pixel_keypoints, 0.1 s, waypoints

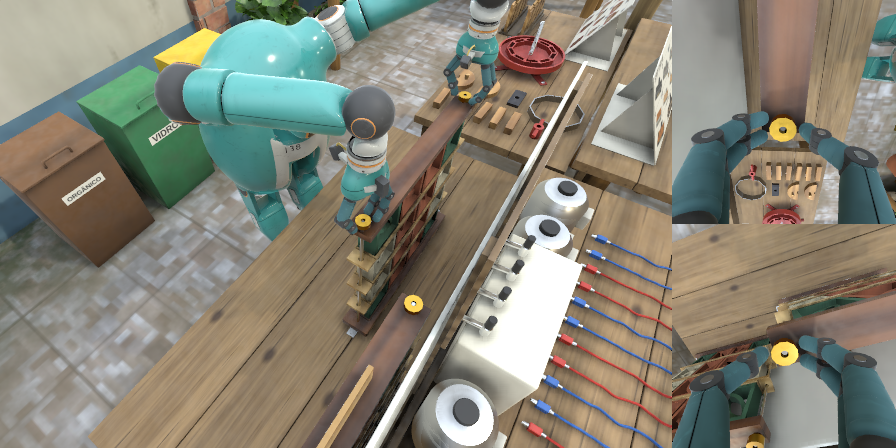R 49 -8 713, 2 60 80, 74 -55 39, 33, tips 0 -26 146, 12 24 146, -12 25 147. L 311 -315 937, 3 60 80, -81 -45 37, 34, tips 0 26 145, 12 -25 147, -12 -26 147. Base. Camera 1049, -3 -60 -80

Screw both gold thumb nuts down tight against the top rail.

R528423500527511489524473510t500500500i500500500m500501500 L640233498616309483639301514t500500500i500501500m500500500 B500500500
